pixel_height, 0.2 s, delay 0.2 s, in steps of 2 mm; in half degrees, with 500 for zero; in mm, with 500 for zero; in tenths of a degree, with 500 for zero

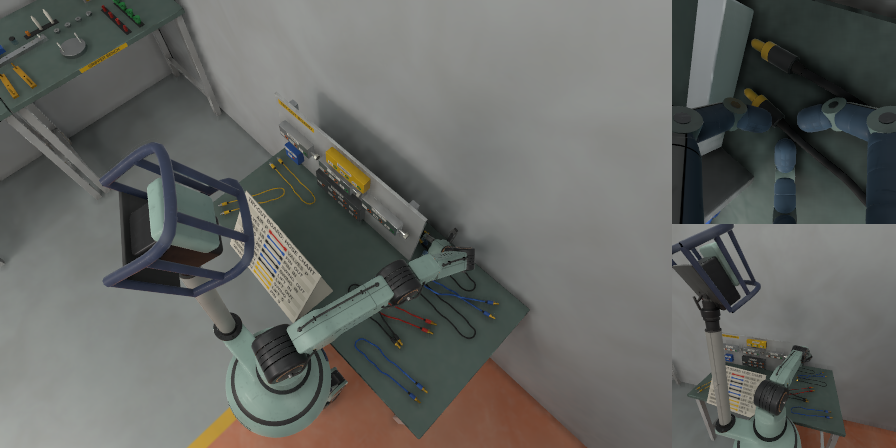R 327 1509 604, -30 82 49, 43 57 -70, 23, tips 0 -19 132, 18 10 133, -16 10 133. Base. Camera 2278, -2 90 43, 100 2 0

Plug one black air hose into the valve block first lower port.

R424246383500500500501t500500500i500501500m499500500 B500500500
